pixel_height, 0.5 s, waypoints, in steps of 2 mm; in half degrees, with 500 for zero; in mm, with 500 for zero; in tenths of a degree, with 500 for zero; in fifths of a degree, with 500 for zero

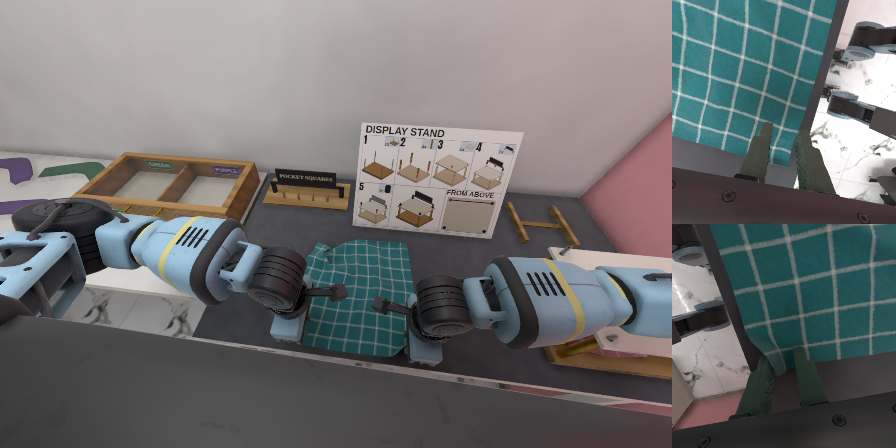R 160 563 139, 0 100 0, 14 0 99, 22. L -68 528 164, 8 100 -2, -13 -1 -99, 25. Base. Head 8 50. Camera 1389, 0 77 64, 100 0 0

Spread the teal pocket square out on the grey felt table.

R410304434500500500520 L308289434500506503515 B500500500 E500500
